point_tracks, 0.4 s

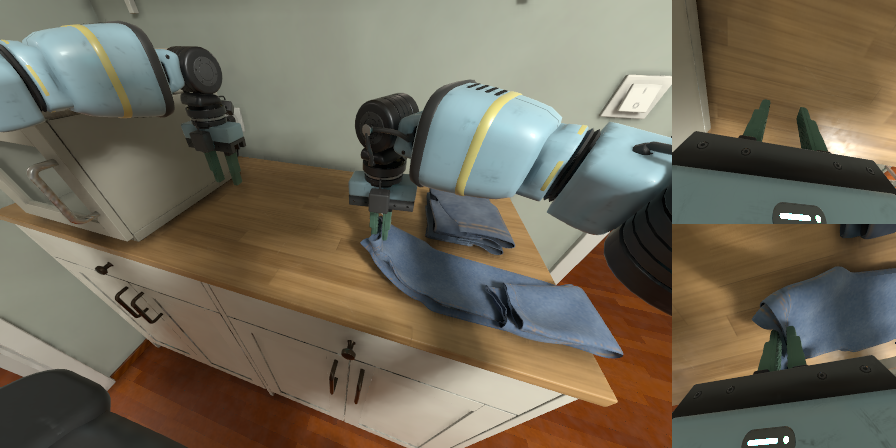R 88 17 453, 7 79 61, 95 14 -29, 9. L -254 -109 527, -1 78 62, 95 19 -23, 39. Base. Camera 1245, 0 -78 -63
0: (382.2, 177.1, 0.380)
1: (371.5, 230.3, 0.457)
2: (386.1, 232.5, 0.449)
10: (209.5, 122.5, 0.452)
11: (237.7, 178.4, 0.520)
12: (216.6, 174.9, 0.534)
base: (0.000, 0.000, 0.000)

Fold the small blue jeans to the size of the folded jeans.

0: (386.1, 172.3, 0.373)
1: (374.1, 227.2, 0.450)
2: (388.4, 229.4, 0.442)
10: (209.5, 122.5, 0.452)
11: (237.6, 178.4, 0.520)
12: (216.5, 174.8, 0.534)
